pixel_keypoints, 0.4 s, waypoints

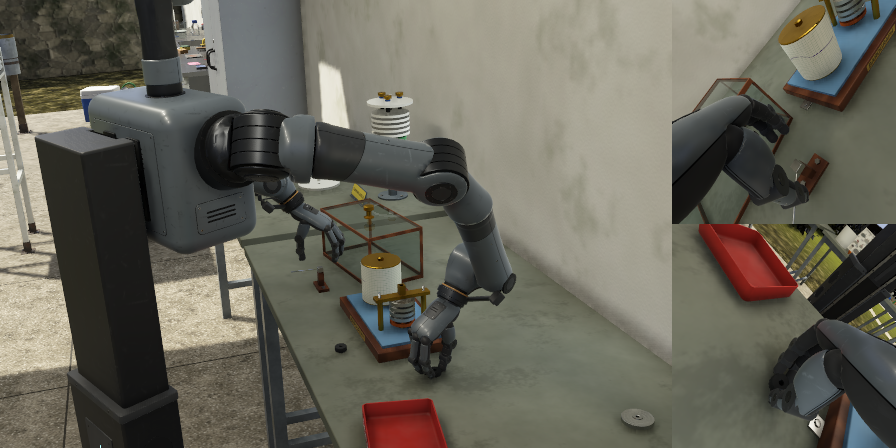R 197 289 1593, 6 94 33, -85 22 -47, 17, tips 16 27 123, 25 61 124, 6 60 124, -13 42 57. L -43 79 2002, 6 94 33, -98 0 18, 68, tips 17 -4 124, 27 -89 125, 6 -89 125, -16 -88 121. Base. Camera 837, -6 -94 -34

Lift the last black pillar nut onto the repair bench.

R596632500605708501588718499t500499500i500502500m500501500r500499500 L479478500467545500498545500t500500500i500499500m500500500r500500500 B500500500
